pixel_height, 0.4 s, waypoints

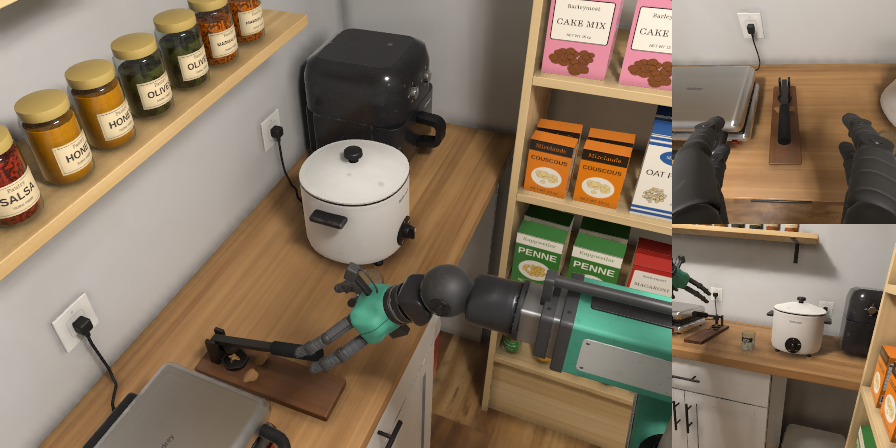R -68 809 704, -72 62 32, 41 0 91, 126, tips 18 -74 146, 18 74 147, -18 74 147, -18 -74 146. Camera 1028, -5 64 76, 100 7 0

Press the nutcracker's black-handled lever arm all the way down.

done
